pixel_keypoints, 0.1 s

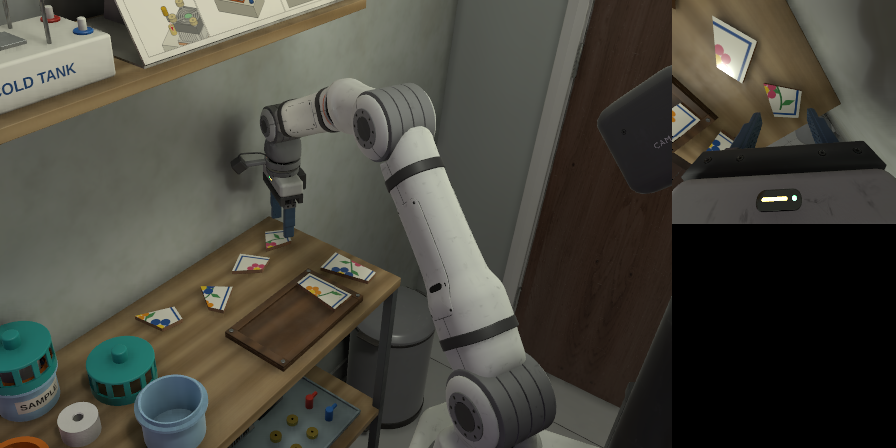R -110 -5 1386, -5 83 55, -39 -52 76, 65. Camera 1643, 5 -83 -56

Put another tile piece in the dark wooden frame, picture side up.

R446423503453515504438483503
